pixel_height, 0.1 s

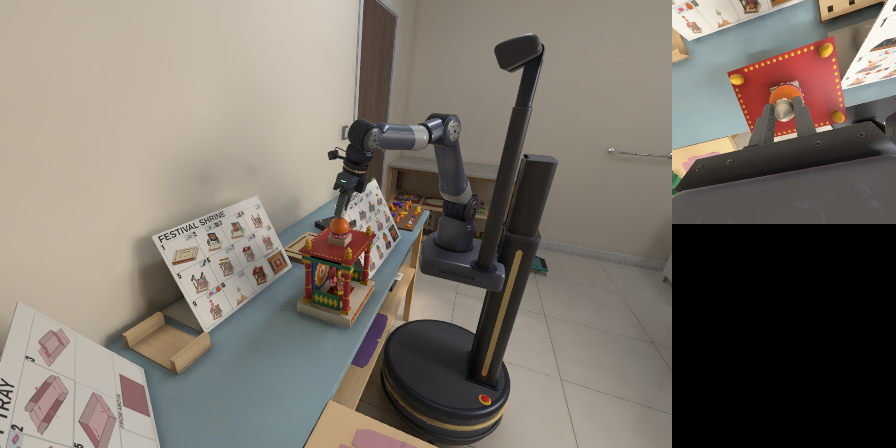R 24 317 852, -24 97 10, 42 1 91, 26. Base. Camera 632, 1 39 92, 100 -3 0

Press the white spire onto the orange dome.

R340212306500500500474 B500500500
